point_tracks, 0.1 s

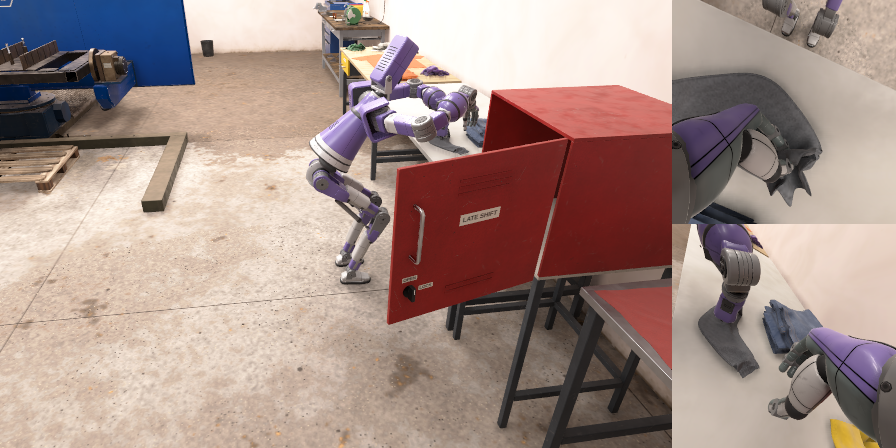R 644 -483 2354, 5 82 56, 52 -50 69, 42, tips 15 18 125, 21 75 125, 4 75 126, -12 76 122. L 605 -519 2738, 32 6 94, 20 -98 0, 0, tips 15 -40 123, 20 -56 125, 4 -56 124, -12 -52 122. Base. Camera 1742, 0 -87 -50
0: (468.8, 101.1, 2.286)
1: (464.0, 127.0, 2.332)
2: (468.2, 122.4, 2.375)
3: (0.015, 0.018, 0.125)
4: (0.021, 0.075, 0.125)
5: (0.004, 0.075, 0.126)
6: (-0.012, 0.076, 0.122)
10: (438.4, 126.9, 2.624)
11: (441.2, 130.5, 2.738)
12: (440.5, 134.0, 2.738)
13: (0.015, -0.040, 0.123)
14: (0.020, -0.056, 0.125)
15: (0.004, -0.056, 0.124)
16: (-0.012, -0.052, 0.122)
base: (0.000, 0.000, 0.000)

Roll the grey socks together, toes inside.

0: (468.8, 101.1, 2.286)
1: (464.0, 127.1, 2.333)
2: (468.2, 122.5, 2.375)
6: (-0.012, 0.075, 0.122)
10: (438.5, 126.5, 2.623)
11: (441.3, 129.7, 2.737)
12: (440.4, 134.1, 2.737)
13: (0.015, -0.035, 0.124)
14: (0.021, -0.059, 0.125)
15: (0.004, -0.059, 0.125)
16: (-0.012, -0.060, 0.122)
